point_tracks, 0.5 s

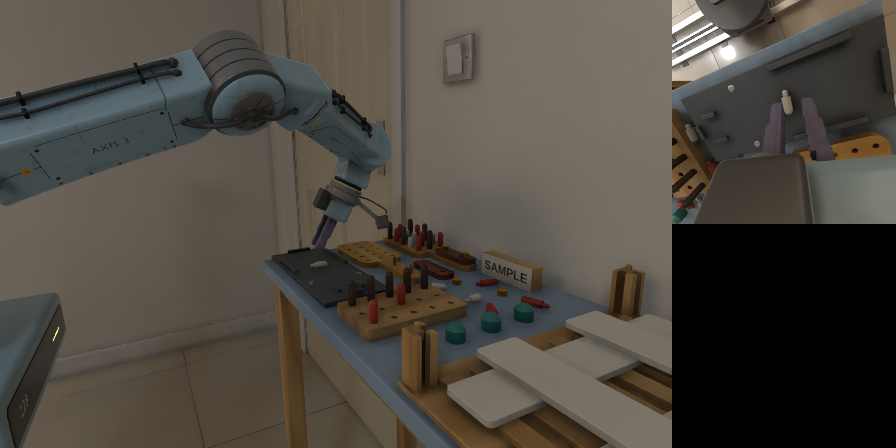R -29 35 809, -42 90 7, -27 -20 94, 18. Base. Camera 278, -4 -97 -23
0: (346.4, 184.1, 0.801)
1: (321.9, 244.2, 0.791)
2: (317.1, 239.3, 0.827)
base: (0.000, 0.000, 0.000)

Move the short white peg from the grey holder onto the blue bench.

0: (350.0, 192.7, 0.799)
1: (325.0, 252.7, 0.789)
2: (319.5, 247.4, 0.824)
